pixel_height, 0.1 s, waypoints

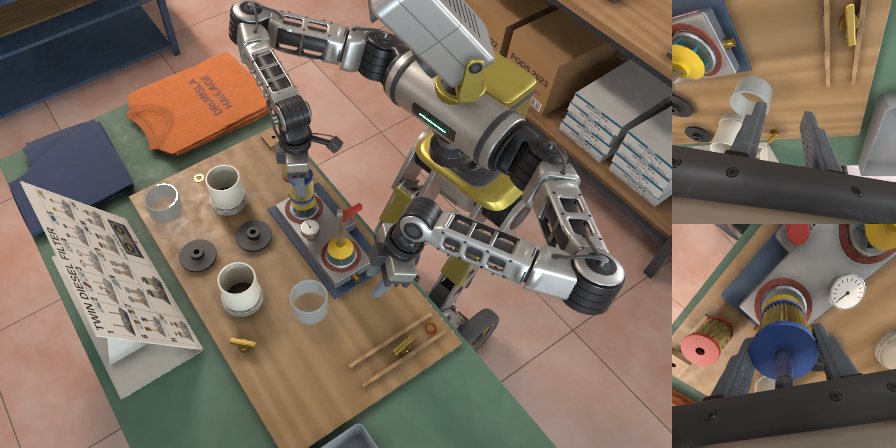R -105 1102 880, 0 100 -1, 6 -1 -100, 57. L 53 1068 597, -34 94 -5, 15 0 -99, 36. Base. Camera 1262, -2 82 57, 100 2 0

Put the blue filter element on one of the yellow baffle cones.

R299179159500501501512 L374280194500500500500 B500500501
